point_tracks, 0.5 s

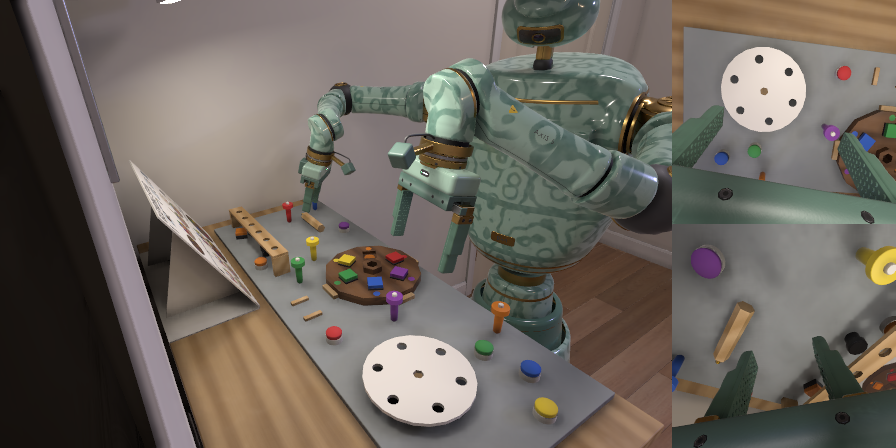R -68 -57 1080, -21 84 50, -27 44 -85, 54. L 123 30 589, -16 92 36, -42 -39 82, 110. Base. Camera 550, -5 -89 -45
0: (318.0, 160.2, 1.019)
1: (314.0, 196.1, 1.111)
2: (305.1, 207.2, 1.048)
10: (440.5, 163.1, 0.546)
11: (395.7, 225.8, 0.642)
12: (448.8, 264.6, 0.535)
base: (0.000, 0.000, 0.000)

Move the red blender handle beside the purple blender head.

0: (298.2, 152.1, 1.106)
1: (296.8, 185.6, 1.200)
2: (286.1, 195.3, 1.138)
10: (440.6, 163.1, 0.546)
11: (395.8, 225.8, 0.642)
12: (448.9, 264.6, 0.535)
